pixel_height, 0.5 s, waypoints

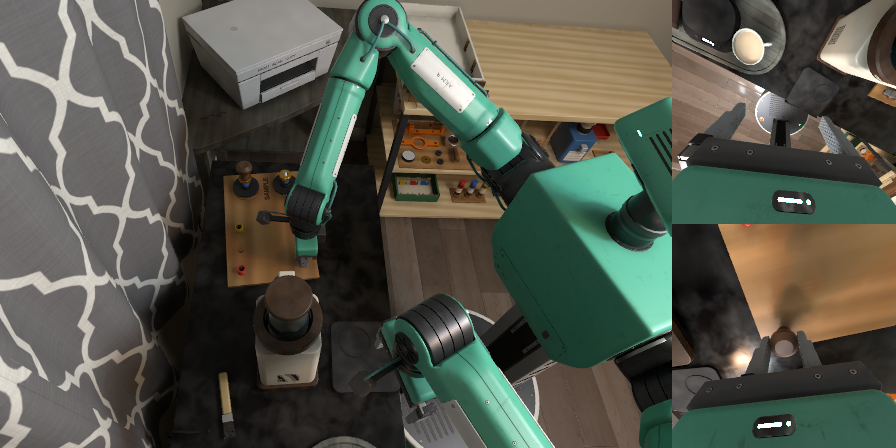R 12 948 541, 0 100 1, -11 -1 99, 39. L 165 710 191, 0 100 0, -35 0 94, 110. Camera 1000, 8 83 55, 100 -10 0

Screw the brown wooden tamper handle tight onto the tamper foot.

R300216122499500500490 L397377290500499500500
